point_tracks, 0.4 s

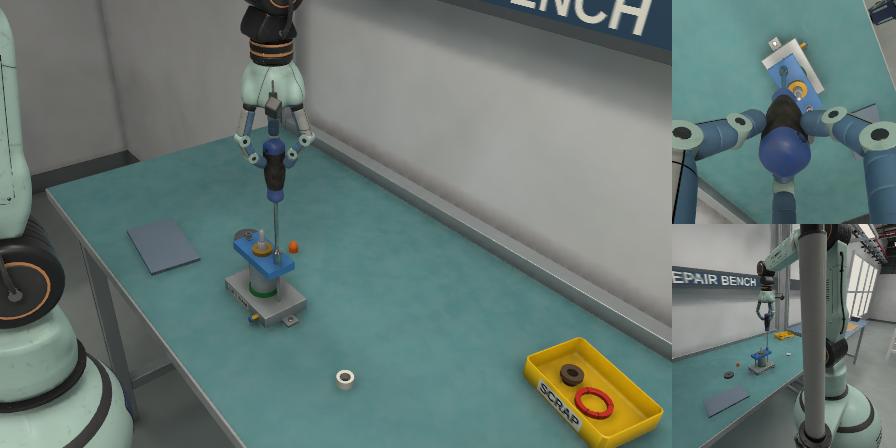R -94 -103 906, -3 83 55, -91 -25 33, 29, tips 0 -24 145, 19 11 145, -19 11 144. Base. Camera 1591, 3 -83 -55
0: (271.6, 79.0, 0.840)
1: (287.9, 158.8, 0.898)
2: (259.4, 151.8, 0.914)
3: (0.000, -0.024, 0.145)
4: (0.019, 0.011, 0.145)
5: (-0.019, 0.011, 0.144)
base: (0.000, 0.000, 0.000)

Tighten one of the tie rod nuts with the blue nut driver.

0: (271.5, 78.9, 0.840)
1: (282.6, 157.4, 0.901)
2: (264.6, 153.0, 0.911)
3: (0.000, -0.001, 0.134)
4: (-0.009, -0.005, 0.127)
5: (0.008, -0.004, 0.127)
